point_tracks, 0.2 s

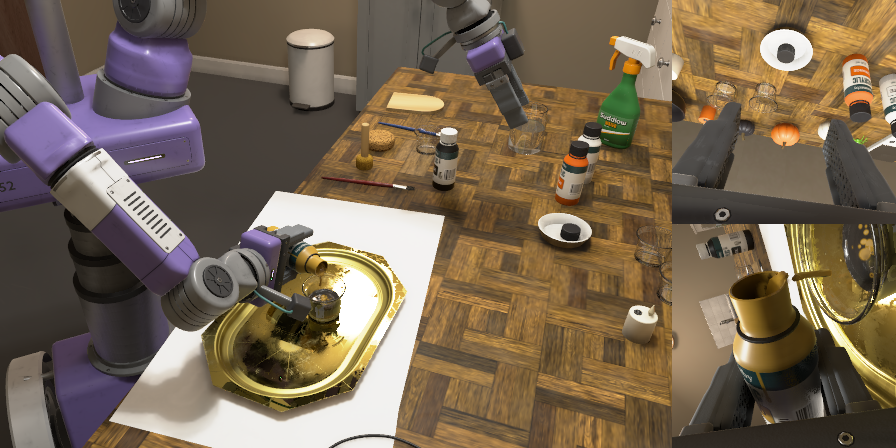R -56 37 910, 47 -21 86, -18 93 32, 46. L 283 -180 951, 52 77 36, 27 -55 79, 64. Camera 1361, 0 -82 -57
0: (250.3, 269.8, 0.807)
1: (301.1, 227.5, 0.899)
2: (293.9, 267.6, 0.921)
10: (482.6, 40.1, 0.908)
11: (517.0, 97.5, 0.984)
12: (515.2, 118.9, 0.917)

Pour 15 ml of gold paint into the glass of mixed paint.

0: (248.3, 268.5, 0.809)
1: (299.5, 230.4, 0.904)
2: (295.7, 268.1, 0.919)
10: (482.6, 40.1, 0.908)
11: (517.0, 97.4, 0.984)
12: (515.2, 118.8, 0.917)
